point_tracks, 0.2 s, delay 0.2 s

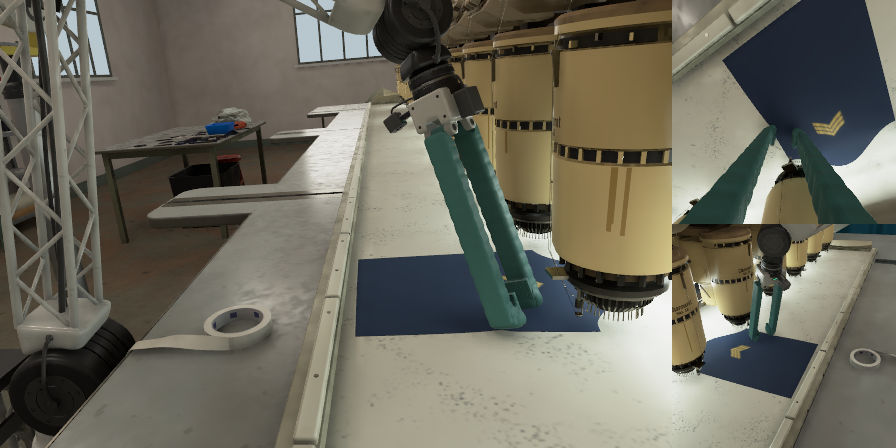R 248 108 673, 36 93 5, 64 -28 71, 41. Camera 352, -8 -95 -30
0: (482.9, 220.5, 0.667)
1: (503.7, 309.3, 0.651)
2: (520.2, 292.0, 0.694)

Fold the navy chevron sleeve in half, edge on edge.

0: (485.6, 220.3, 0.674)
1: (509.9, 304.7, 0.667)
2: (520.4, 293.5, 0.694)
